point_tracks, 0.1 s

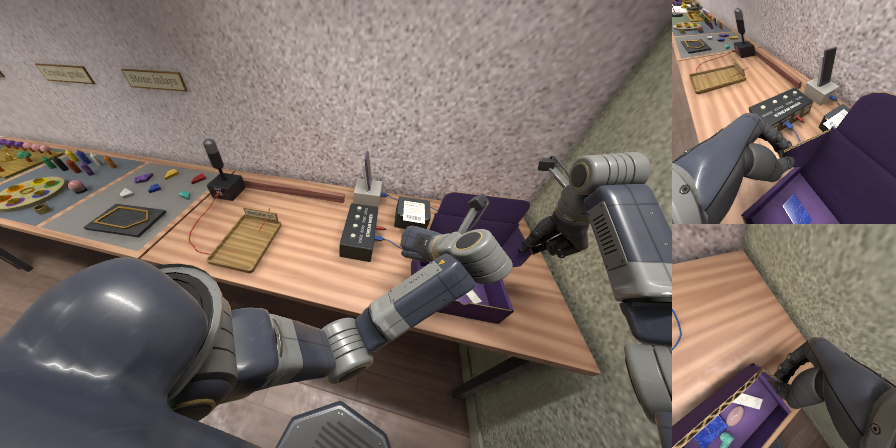R 474 62 557, -37 66 66, 92 17 35, 0, tips 15 38 124, 22 51 124, 8 53 125, -10 43 56, -22 42 51. L 231 50 600, 41 23 88, 82 32 -47, 0, tips 16 -39 124, 25 -51 126, 9 -51 124, -10 -43 56, -22 -42 51. Base. Head 30 44. Camera 627, 0 -72 -70
0: (577.8, 215.0, 0.478)
1: (523.0, 247.2, 0.554)
2: (528.1, 248.3, 0.561)
3: (0.015, 0.038, 0.124)
4: (0.022, 0.051, 0.124)
5: (0.008, 0.053, 0.125)
6: (-0.010, 0.043, 0.056)
7: (-0.022, 0.042, 0.051)
10: (417.3, 233.1, 0.494)
11: (425.0, 243.0, 0.596)
12: (417.5, 240.3, 0.605)
13: (0.016, -0.039, 0.124)
14: (0.025, -0.051, 0.126)
15: (0.009, -0.051, 0.124)
16: (-0.010, -0.043, 0.056)
17: (-0.022, -0.042, 0.051)
base: (0.000, 0.000, 0.000)
head: (0.524, 0.772)

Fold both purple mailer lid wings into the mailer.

0: (576.2, 219.9, 0.474)
1: (518.7, 248.8, 0.554)
2: (524.3, 250.8, 0.559)
3: (0.019, 0.068, 0.109)
4: (0.020, 0.039, 0.119)
5: (0.005, 0.036, 0.115)
6: (-0.011, 0.043, 0.055)
7: (-0.022, 0.041, 0.051)
10: (426.5, 240.4, 0.487)
11: (429.3, 245.6, 0.594)
12: (421.5, 243.6, 0.602)
13: (0.019, -0.073, 0.107)
14: (0.019, -0.033, 0.117)
15: (0.005, -0.041, 0.119)
16: (-0.010, -0.043, 0.055)
